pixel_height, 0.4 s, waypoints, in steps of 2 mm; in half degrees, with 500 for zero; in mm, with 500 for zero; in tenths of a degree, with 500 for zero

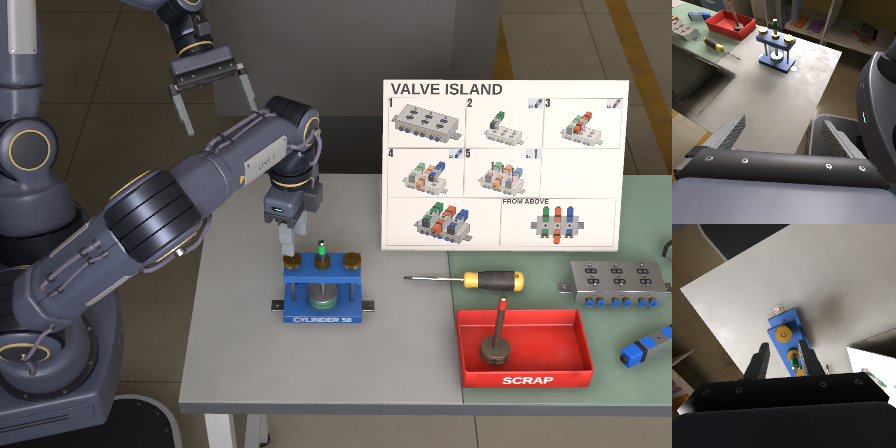R -70 1075 1131, 0 100 0, 34 0 94, 41. L -208 1058 1421, 35 65 -67, -91 6 -41, 110. Base. Camera 2037, 0 68 73, 100 0 0

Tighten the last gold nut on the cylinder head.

R291256458500488500500 L221118489500500500500 B500500500
